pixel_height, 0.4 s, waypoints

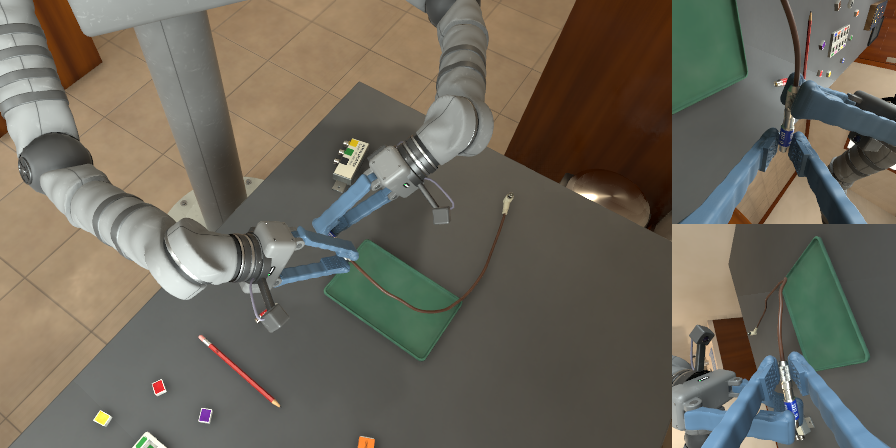R 27 719 373, 79 54 30, -44 83 -34, 11. L 1 721 426, -75 55 -37, -45 -83 -33, 12. Camera 834, 2 86 51, 100 -2 0

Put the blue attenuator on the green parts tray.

R340255111526500468489 L330228111475498532495
